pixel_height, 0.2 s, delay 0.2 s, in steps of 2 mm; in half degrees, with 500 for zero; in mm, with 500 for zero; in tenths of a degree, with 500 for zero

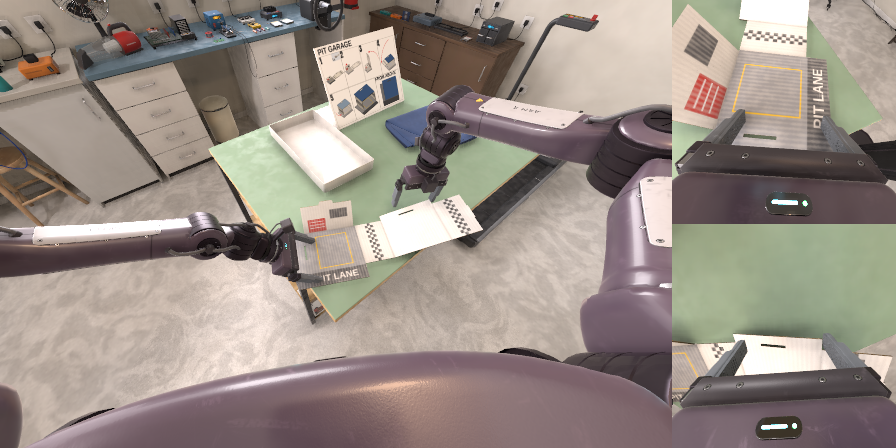R 233 535 473, -3 100 0, 98 3 19, 110. L -63 581 299, 70 70 15, 21 0 -98, 110. Base. Camera 1449, 0 81 58, 100 0 0

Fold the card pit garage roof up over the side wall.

R402187487502500491500 L312260429500500502500
